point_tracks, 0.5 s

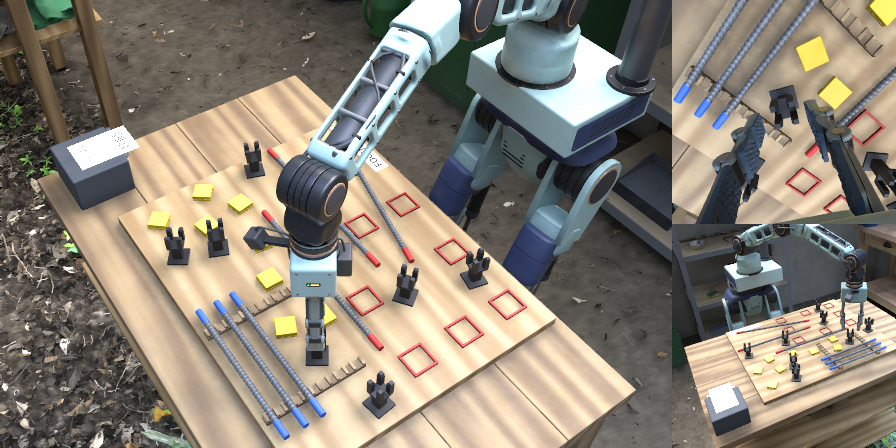R -30 147 1135, 0 68 74, 0 -74 68, 48. Base. Camera 1893, 0 -68 -73
0: (313.5, 270.9, 1.047)
1: (314.4, 341.4, 1.112)
2: (315.2, 303.4, 1.159)
base: (0.000, 0.000, 0.000)

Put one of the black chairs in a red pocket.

0: (315.0, 286.8, 1.072)
1: (315.4, 354.7, 1.138)
2: (315.8, 317.0, 1.184)
